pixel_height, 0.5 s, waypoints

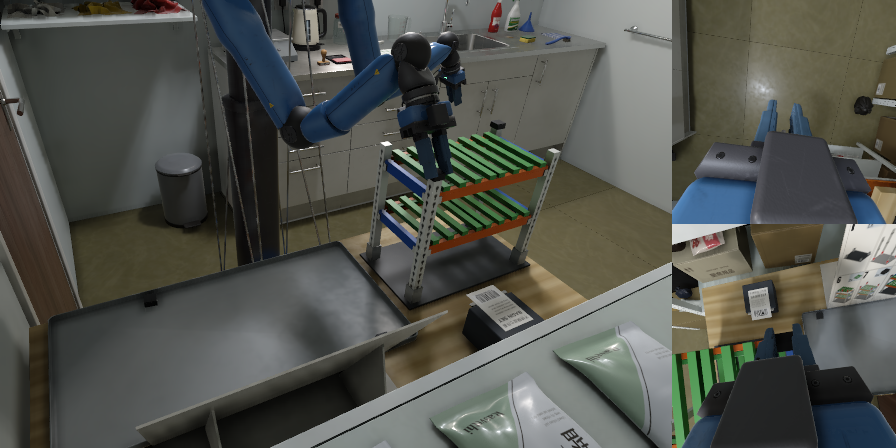R 213 394 782, 28 81 -52, -88 0 -47, 25. L 470 557 1684, 34 92 19, 44 2 -90, 22. Base. Camera 730, 3 56 83, 100 -5 0

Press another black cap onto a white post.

R435178317500500500475 L454099173 B500500500
